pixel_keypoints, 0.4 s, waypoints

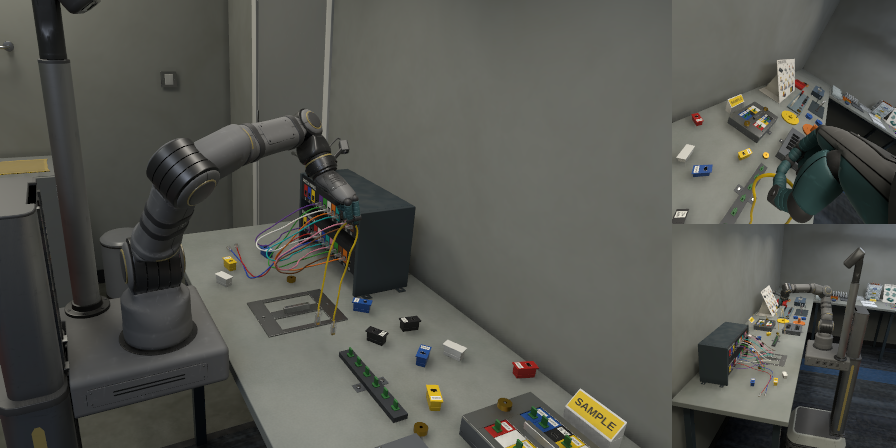R 31 2 1062, 21 86 47, 45 34 -83, 0, tips 14 31 91, 16 42 92, 5 38 53. Base. Camera 706, 5 -93 -36

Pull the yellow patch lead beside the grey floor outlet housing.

R513425481523504482528510482t501508496i502491494m500500500 B493522500
